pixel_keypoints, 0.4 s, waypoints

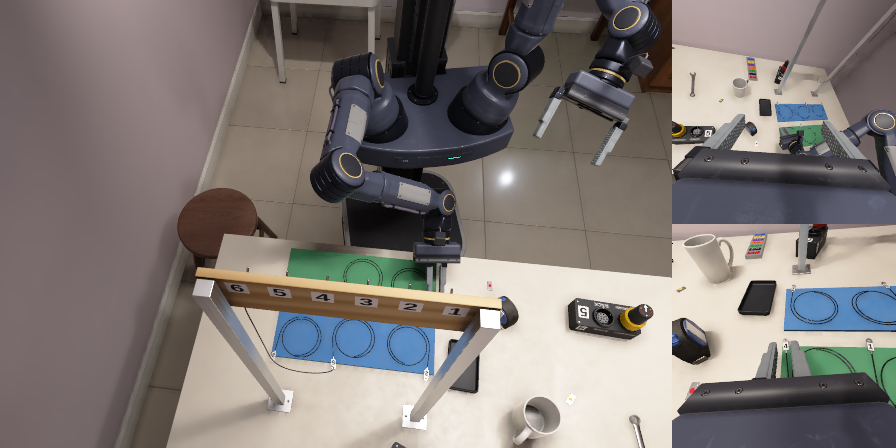R 251 168 1218, 0 100 10, -100 0 3, 19. L 429 -145 889, -42 89 19, -91 -42 -3, 110. Base. Camera 1957, -3 -50 -87

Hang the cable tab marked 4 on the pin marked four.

R596554509603623509588623509 L764290500699359500761404500 B500500500
